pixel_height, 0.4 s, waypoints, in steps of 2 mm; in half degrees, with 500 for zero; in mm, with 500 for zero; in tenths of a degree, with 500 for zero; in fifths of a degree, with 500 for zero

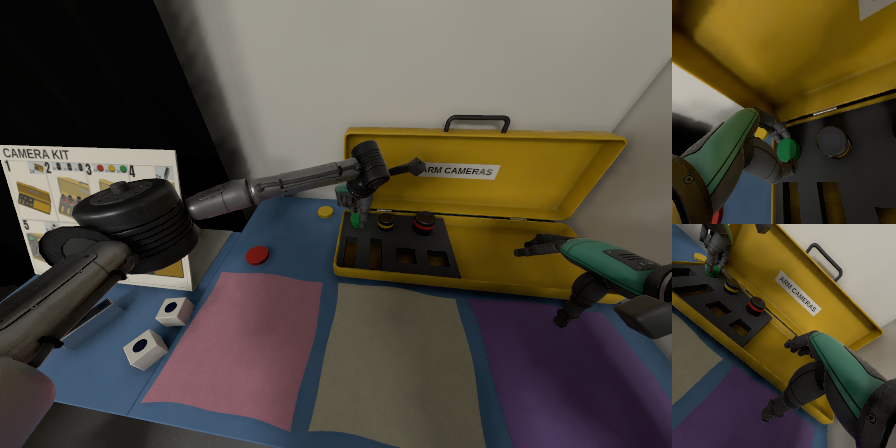R 331 339 204, -2 98 21, -2 -21 98, 96, tips 15 -12 123, 21 106 124, 4 106 125, -13 107 122, -28 104 102. L 46 391 442, 1 100 -5, 21 -5 -98, 33, tips 16 -22 124, 24 -70 125, 6 -71 125, -10 -43 56, -22 -42 51. Base. Head 8 30. Camera 1207, -2 69 73, 100 3 0

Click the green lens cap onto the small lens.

R540282434t500500500i500500500r500500500 L357215408500500500513t500507500i499492500m500493500r500501502l500501502 B500500500 E500500
